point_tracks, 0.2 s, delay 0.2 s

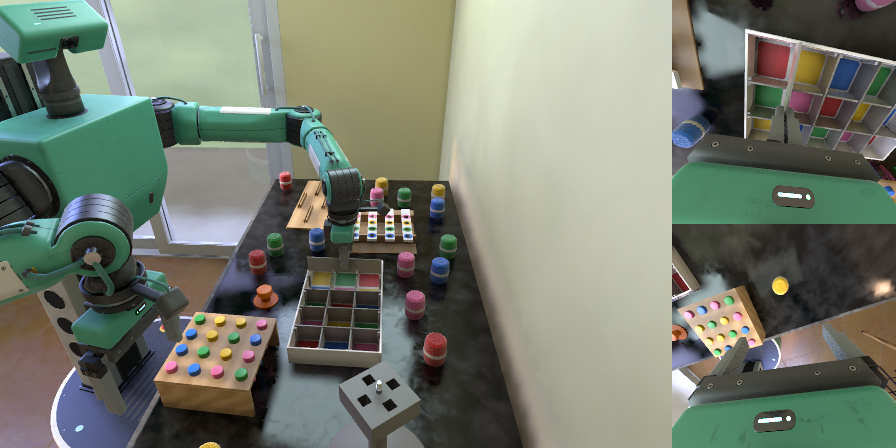R -252 189 566, 3 86 51, -28 50 -82, 110. L 21 94 1023, 4 86 51, -10 51 -85, 2. Base. Camera 684, -4 -86 -51
0: (119.6, 295.8, 0.504)
1: (174.7, 330.3, 0.619)
2: (111.7, 406.7, 0.512)
10: (342.5, 219.1, 0.961)
11: (343.4, 264.7, 1.013)
12: (344.2, 259.3, 1.032)
base: (0.000, 0.000, 0.000)

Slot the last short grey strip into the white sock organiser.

0: (119.8, 295.9, 0.504)
1: (174.8, 330.5, 0.619)
2: (111.8, 406.9, 0.512)
10: (342.7, 220.8, 0.963)
11: (343.6, 265.9, 1.017)
12: (344.4, 261.0, 1.034)
